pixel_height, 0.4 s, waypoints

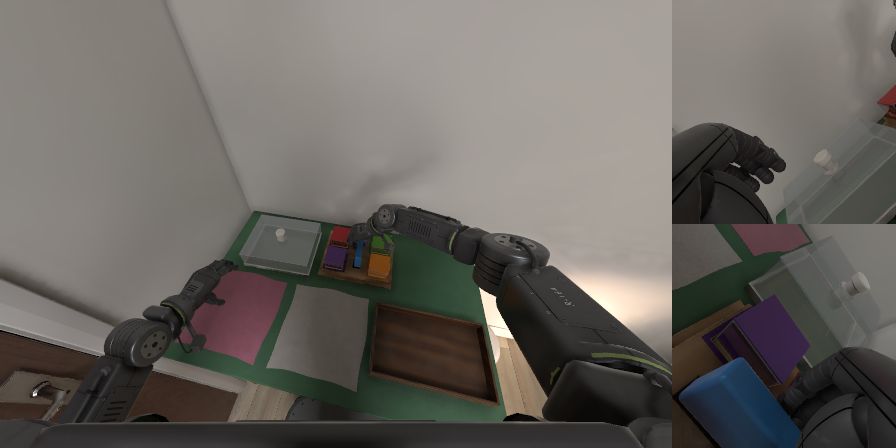R 82 644 459, 10 98 15, -99 8 12, 17, tips 12 23 104, 19 53 105, 3 53 105, -10 52 102, -23 50 92. L -275 530 260, 14 88 46, -26 48 -84, 77, tips 12 6 104, 17 -84 105, 3 -84 105, -11 -84 102, -23 -83 88. Base. Head 0 49. Camera 720, 0 75 66, 100 0 0

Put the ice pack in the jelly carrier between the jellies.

R358247066500500500485t498518494i499490497m501496499r500498499l500498500 L227283190500500500501t500500500i500499500m500500500r500500500l500499500 B500500500
